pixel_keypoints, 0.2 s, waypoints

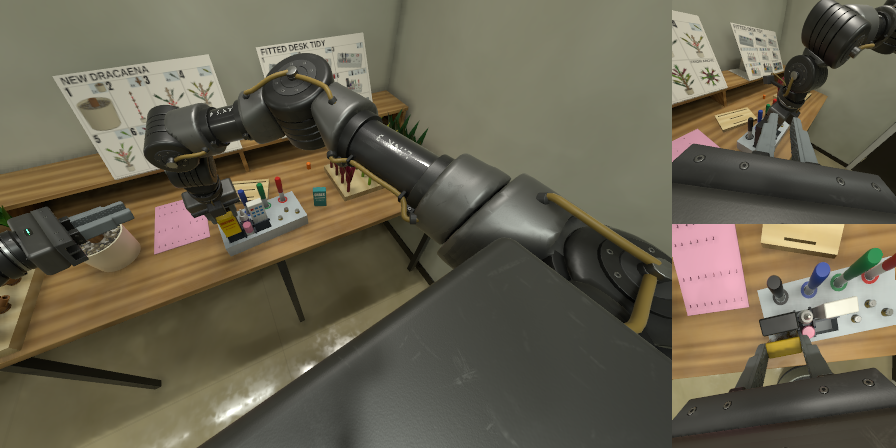R -308 -24 658, -13 41 90, 87 -39 30, 45. L -395 -21 439, 60 -48 64, 79 48 -38, 19. Base. Head -32 52. Camera 659, 0 -62 -79

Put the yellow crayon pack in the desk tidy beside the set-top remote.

R374452510378492510399481506 L193534500 B500500500
